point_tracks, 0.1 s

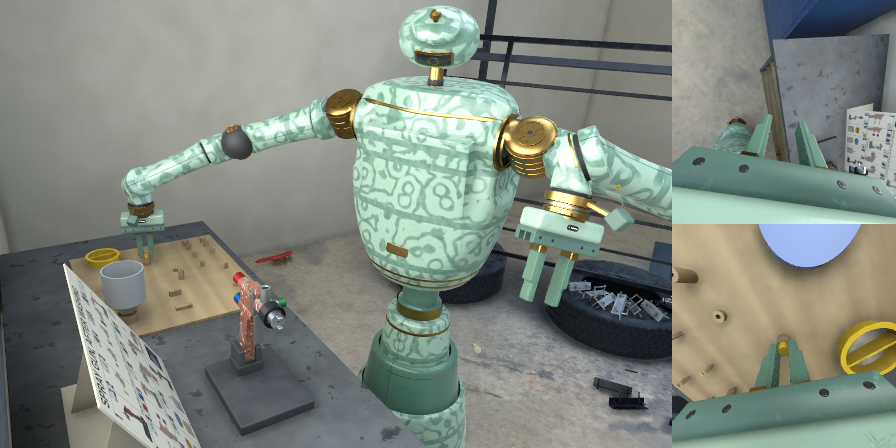R -542 82 1506, -4 92 38, -96 7 -28, 13. L 302 104 779, -25 96 11, -94 -21 -27, 34. Base. Camera 708, 4 -93 -37
0: (141.0, 212.7, 1.460)
1: (151.4, 251.3, 1.510)
2: (139.0, 252.4, 1.501)
10: (563.5, 215.4, 0.766)
11: (524.1, 290.5, 0.771)
12: (554.6, 297.0, 0.786)
base: (0.000, 0.000, 0.000)

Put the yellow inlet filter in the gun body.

0: (141.1, 212.1, 1.459)
1: (148.9, 251.0, 1.508)
2: (141.5, 251.6, 1.502)
10: (563.6, 215.5, 0.766)
11: (524.3, 290.6, 0.771)
12: (554.7, 297.1, 0.786)
